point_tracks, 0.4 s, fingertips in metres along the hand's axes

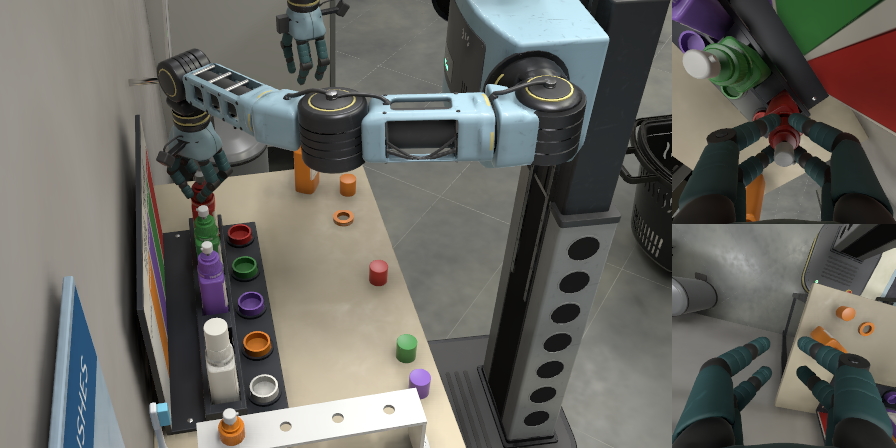R -60 -299 1542, 0 75 66, 44 59 -68, 28, tips 19 -22 131, 19 22 131, -19 22 131, -19 -22 131. L -231 -62 1367, 0 76 65, -89 -29 35, 7, tips 19 12 129, 19 -11 129, -19 -11 128, -19 11 129. Base. Camera 1789, 0 -75 -66
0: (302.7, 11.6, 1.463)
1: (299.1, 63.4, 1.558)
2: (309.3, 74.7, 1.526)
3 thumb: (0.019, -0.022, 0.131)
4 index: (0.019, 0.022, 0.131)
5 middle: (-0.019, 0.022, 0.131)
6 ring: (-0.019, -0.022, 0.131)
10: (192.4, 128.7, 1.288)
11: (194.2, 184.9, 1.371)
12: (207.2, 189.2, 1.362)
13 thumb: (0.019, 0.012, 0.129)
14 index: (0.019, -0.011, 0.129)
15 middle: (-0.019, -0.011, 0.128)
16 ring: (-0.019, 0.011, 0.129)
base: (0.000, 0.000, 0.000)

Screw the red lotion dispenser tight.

0: (302.8, 11.6, 1.463)
1: (299.2, 63.4, 1.558)
2: (309.3, 74.7, 1.526)
4 index: (0.019, 0.022, 0.132)
6 ring: (-0.019, -0.022, 0.132)
10: (192.3, 128.6, 1.288)
11: (188.8, 182.2, 1.376)
12: (212.8, 191.4, 1.356)
13 thumb: (0.019, 0.024, 0.131)
14 index: (0.019, -0.025, 0.131)
15 middle: (-0.019, -0.024, 0.131)
16 ring: (-0.019, 0.024, 0.131)
